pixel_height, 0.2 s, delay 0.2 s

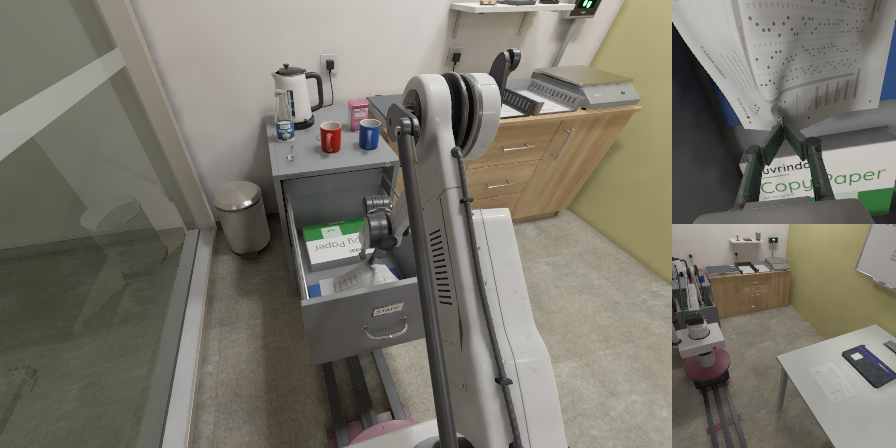R 119 771 651, 0 100 0, -97 0 -23, 3. Base. Head -14 42. Camera 856, 0 67 74, 100 0 0

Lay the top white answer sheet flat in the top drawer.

R372273023500500500501 B500500500
